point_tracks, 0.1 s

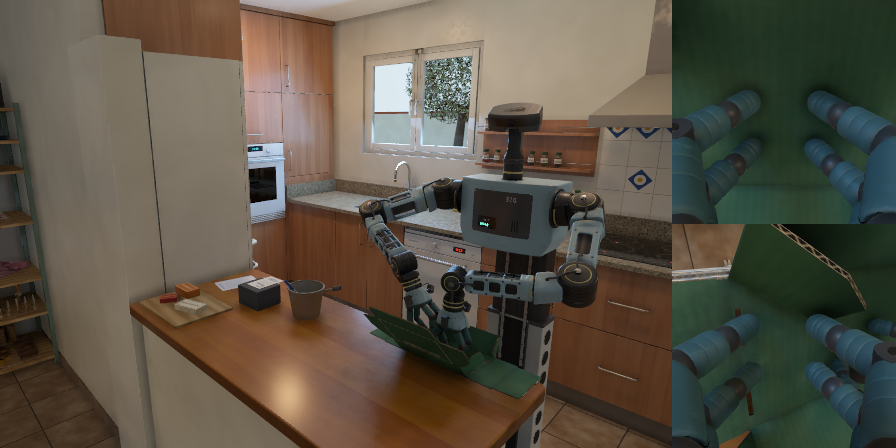R 290 331 1417, 33 94 -12, 61 -31 -73, 29, tips 19 -23 131, 19 22 131, -19 23 131, -19 -23 131. L 336 371 1327, 1 97 24, 69 17 -70, 29, tips 19 23 131, 19 -23 131, -19 -23 131, -19 23 131. Base. Camera 1627, -1 -97 -23
0: (414.2, 292.1, 1.432)
1: (421.8, 329.7, 1.435)
2: (433.7, 327.5, 1.400)
3: (0.019, -0.023, 0.131)
4: (0.019, 0.022, 0.131)
5: (-0.019, 0.023, 0.131)
6: (-0.019, -0.023, 0.131)
10: (451.8, 311.7, 1.299)
11: (457.0, 352.7, 1.310)
12: (442.4, 346.6, 1.345)
13: (0.019, 0.023, 0.131)
14: (0.019, -0.023, 0.131)
15: (-0.019, -0.023, 0.131)
16: (-0.019, 0.023, 0.131)
base: (0.000, 0.000, 0.000)

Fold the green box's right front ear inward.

0: (412.8, 291.9, 1.435)
1: (420.2, 329.6, 1.439)
2: (432.6, 327.2, 1.401)
4: (0.019, 0.025, 0.131)
6: (-0.019, -0.023, 0.132)
10: (452.1, 313.6, 1.300)
11: (457.5, 354.6, 1.310)
12: (442.4, 348.3, 1.346)
16: (-0.019, 0.023, 0.130)
